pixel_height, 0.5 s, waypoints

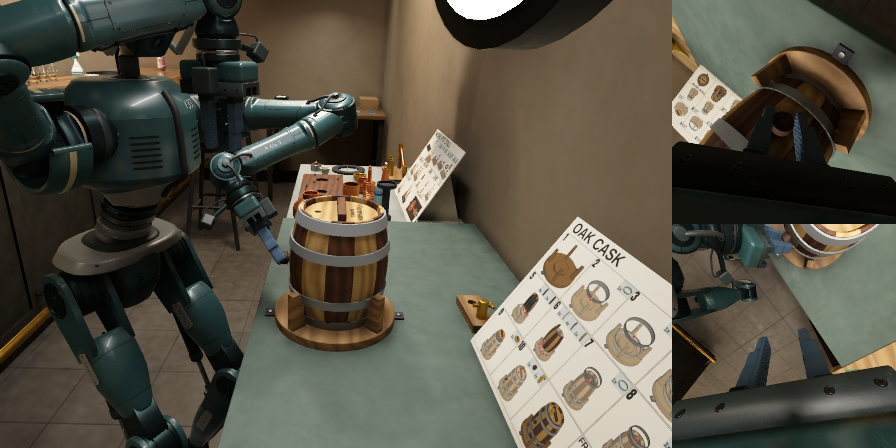R -172 153 737, 1 100 1, 92 -1 -38, 34. L -98 401 844, 57 71 -41, -1 51 86, 24. Base. Camera 531, 1 36 93, 100 -4 0

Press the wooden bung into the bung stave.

R224141378500500500500 L286257131532497499476 B500500500
